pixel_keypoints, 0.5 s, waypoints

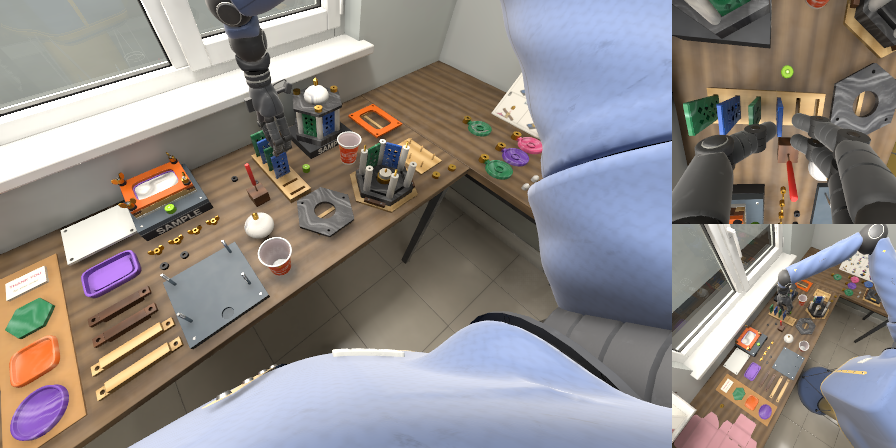R -176 -235 765, 5 61 79, 61 61 -50, 18, tips 0 -21 177, 15 19 178, -15 20 178. Base. Camera 648, 0 -56 -83

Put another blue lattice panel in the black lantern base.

R432340543438390541446400536t500500500i500500500m500500500 B500500500
